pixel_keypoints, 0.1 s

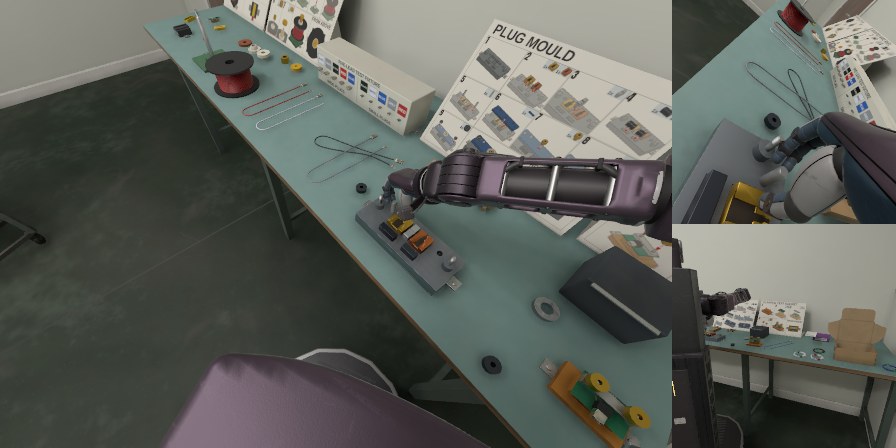R 128 -42 554, 0 51 86, -41 -78 47, 28, tips 12 16 105, 20 58 106, 6 57 105, -8 34 55, -18 33 49. Base. Camera 499, 0 -55 -84

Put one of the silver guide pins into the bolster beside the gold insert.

R575394458567472463554443470t500502500i501502500m500501500r500500500l500500501 B500500500
